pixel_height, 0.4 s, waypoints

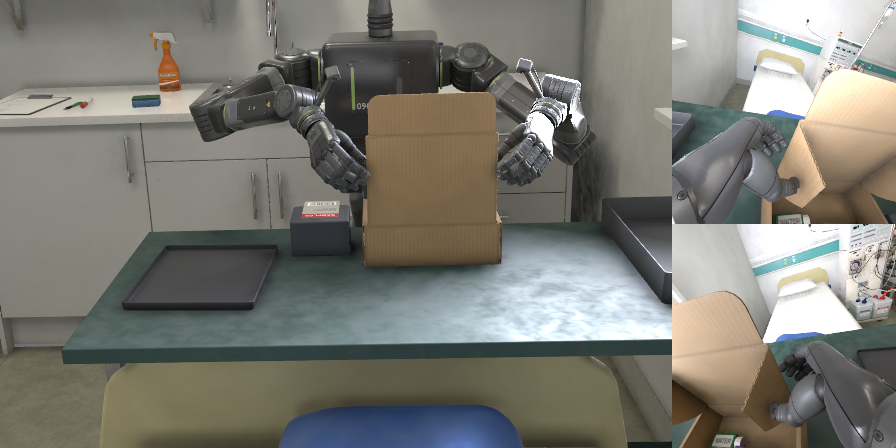R 40 435 1619, 76 62 -19, -25 0 -97, 47, tips 14 16 124, 21 77 126, 4 77 125, -12 77 122, -28 80 109. L 291 433 1609, -77 62 -14, -17 0 98, 46, tips 14 -16 125, 21 -77 125, 4 -77 125, -12 -78 122, -27 -79 109. Base. Camera 628, -1 32 95, 100 4 0

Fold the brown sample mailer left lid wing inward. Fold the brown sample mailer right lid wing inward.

R367170193499487500501t502500500i500500500m500500500r500500500l500500500 L494166195500513500501t502500499i500500500r500500500l500500500 B500500500
